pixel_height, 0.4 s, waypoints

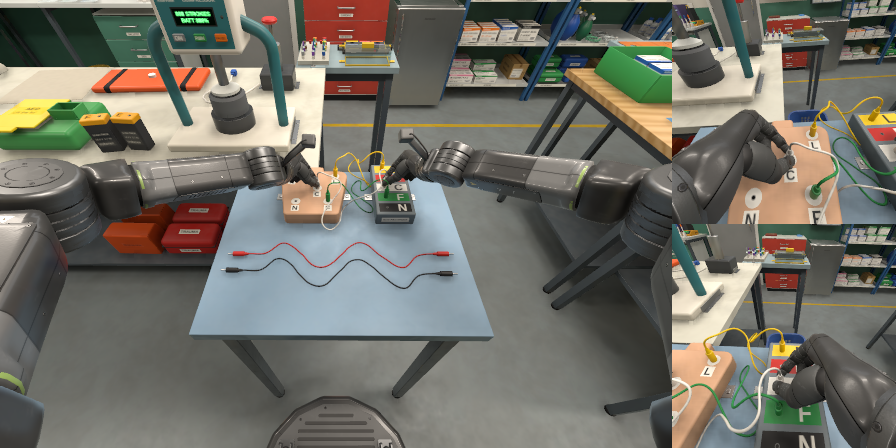R 135 490 571, -54 83 15, 27 0 96, 0, tips 16 35 124, 17 55 125, 7 45 63, -10 43 55, -22 42 51. L -56 493 566, 52 84 17, 26 4 -96, 0, tips 16 -37 123, 16 -56 125, 7 -45 63, -10 -42 56, -22 -42 51. Base. Head 0 49. Camera 558, 0 76 65, 100 0 0

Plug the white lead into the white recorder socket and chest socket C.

R386181059500500500500t504536481i507465478m500500500r500500500l501500500 L314180067500500500500t503468484i507533481m500501500r500500500l500500500 B500500500 E499500
